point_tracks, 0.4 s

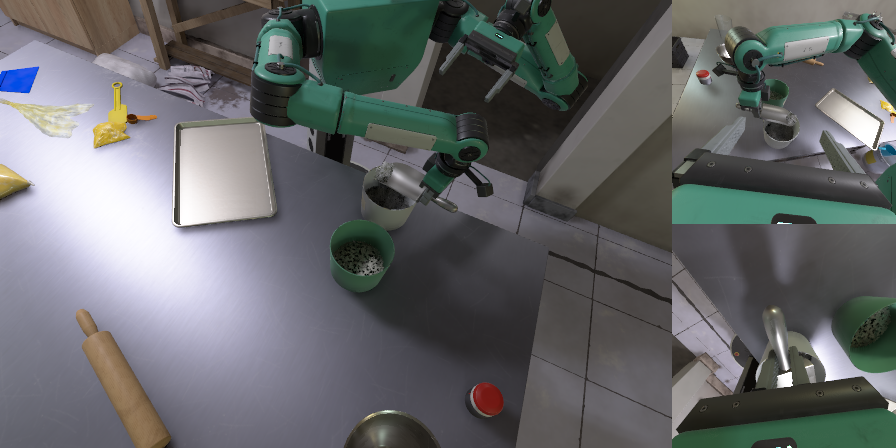R 220 -65 927, -16 48 86, -66 60 -46, 17. L 289 -315 863, -62 78 7, -74 -61 28, 110. Camera 1786, 8 -55 -83
0: (448.4, 164.9, 0.823)
1: (431.8, 191.1, 0.935)
2: (423.2, 200.0, 0.918)
10: (500.7, 36.5, 0.855)
11: (441.6, 66.3, 0.882)
12: (490.7, 96.0, 0.845)

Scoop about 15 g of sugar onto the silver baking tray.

0: (450.6, 166.8, 0.822)
1: (430.1, 193.6, 0.931)
2: (425.5, 198.3, 0.922)
10: (500.7, 36.4, 0.855)
11: (441.6, 66.3, 0.882)
12: (490.7, 95.9, 0.845)
